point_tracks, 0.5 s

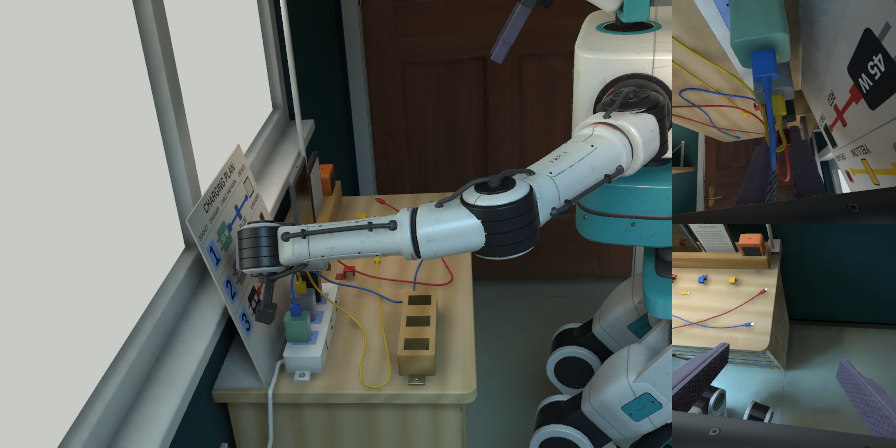R 337 -355 1622, -43 83 35, 18 -30 94, 128. L -51 58 1255, 17 10 98, -99 2 17, 15. Camera 709, -10 -89 -44
0: (527.0, -1.6, 1.580)
1: (497.8, 55.7, 1.553)
2: (496.9, 49.2, 1.692)
10: (286.2, 254.3, 1.137)
11: (292.8, 258.9, 1.258)
12: (313.9, 258.6, 1.252)

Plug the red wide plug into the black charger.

0: (525.9, -1.5, 1.580)
1: (496.8, 56.0, 1.552)
2: (496.0, 49.4, 1.691)
10: (286.3, 227.8, 1.130)
11: (297.1, 243.8, 1.247)
12: (309.4, 243.2, 1.244)
